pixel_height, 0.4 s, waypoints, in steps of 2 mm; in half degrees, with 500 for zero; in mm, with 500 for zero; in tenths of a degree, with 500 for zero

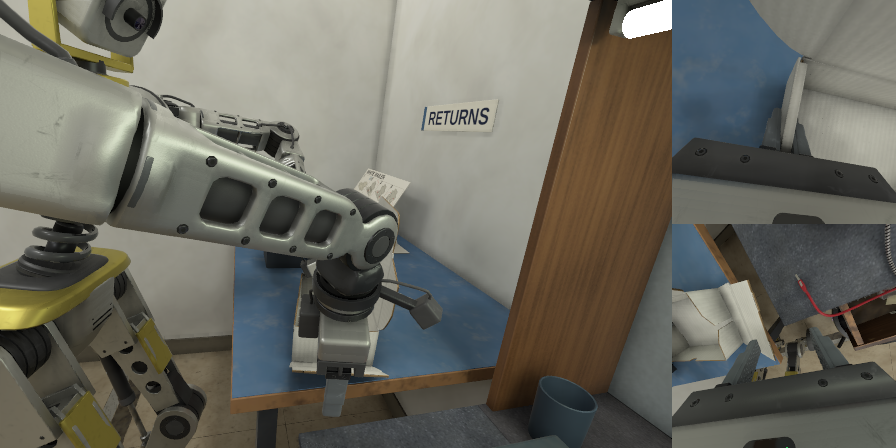R 24 282 349, -1 97 25, 4 25 -97, 70. L 41 369 734, 50 87 2, 4 0 -100, 9. Base. Camera 1174, 3 25 97, 100 -10 0

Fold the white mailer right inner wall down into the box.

R332397429503500499500 L337295402500500500499 B500500500
